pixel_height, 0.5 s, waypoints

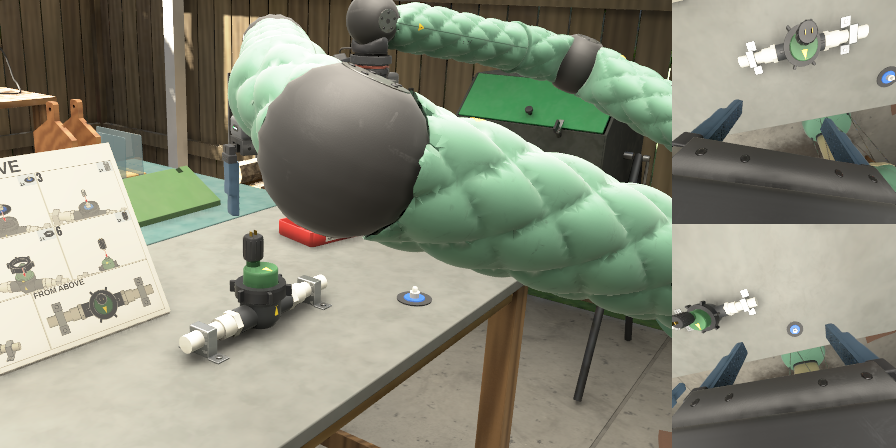R 62 243 1248, 0 100 0, 61 0 79, 110. L -77 276 980, 1 100 0, 88 0 47, 110. Camera 511, 1 30 95, 100 -3 0

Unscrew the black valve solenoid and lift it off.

R366143267500500500500 L259207204500574501438
